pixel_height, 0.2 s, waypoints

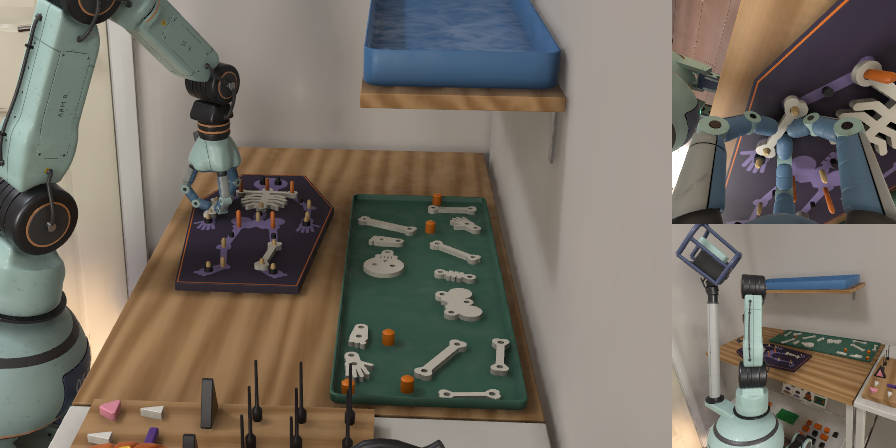R -221 727 1812, -1 100 3, 100 2 -9, 10, tips 0 -16 132, 10 6 132, -9 6 132. Base. Camera 745, 0 38 92, 100 -1 0

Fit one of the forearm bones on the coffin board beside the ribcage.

R216210016500500500498t500502499i500498500m500499500 B500500500
